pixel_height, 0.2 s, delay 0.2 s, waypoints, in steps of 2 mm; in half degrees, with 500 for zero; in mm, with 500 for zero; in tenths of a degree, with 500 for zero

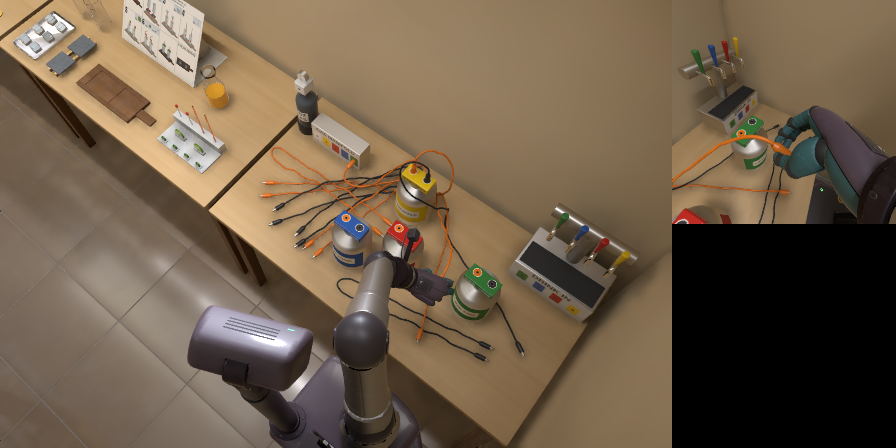R 214 1446 509, 29 89 37, 83 -4 -55, 10, tips 15 34 124, 24 59 125, 8 59 125, -10 43 56, -22 41 51. Base. Camera 2588, -3 91 42, 100 4 0

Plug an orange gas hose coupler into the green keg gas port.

R467258596545517459490t503526489i497487495m498488495r500499500l500500500 B500500500
